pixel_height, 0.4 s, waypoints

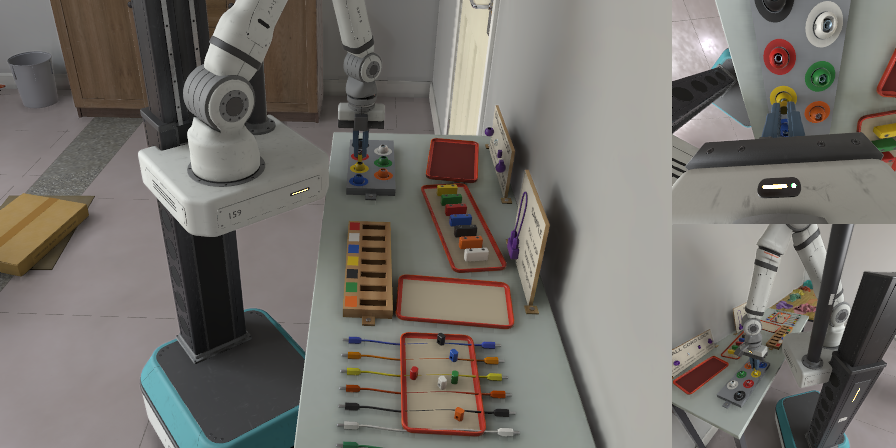R 61 778 1487, 0 100 0, 100 0 -5, 9. Base. Camera 846, 0 56 83, 100 0 0

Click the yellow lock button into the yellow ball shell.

R359154058500500500491 B500500500
